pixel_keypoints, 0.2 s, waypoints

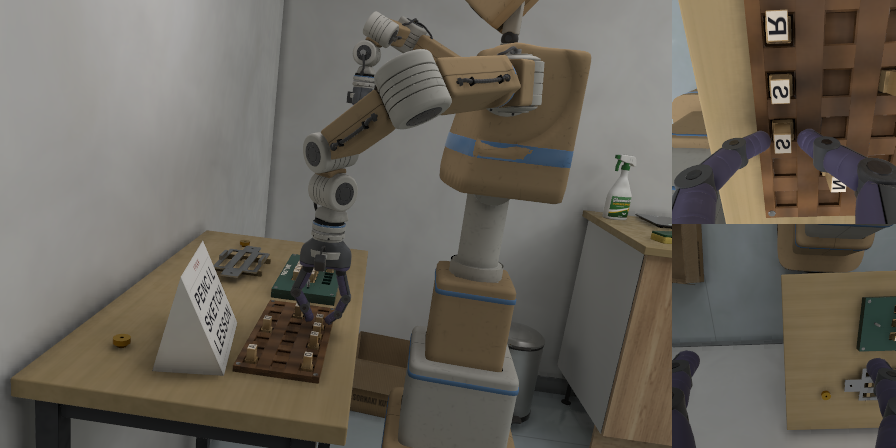R 58 -228 1573, -11 97 23, -16 21 -96, 126, tips 0 -74 146, 0 74 147. L -30 168 1048, -11 97 23, -99 -12 6, 20, tips 0 19 146, 0 -18 147. Base. Camera 443, 11 -97 -23

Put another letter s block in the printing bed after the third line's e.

R525311500523374500516379500 L489542500475633500490636500t500494500i500506500 B500500500
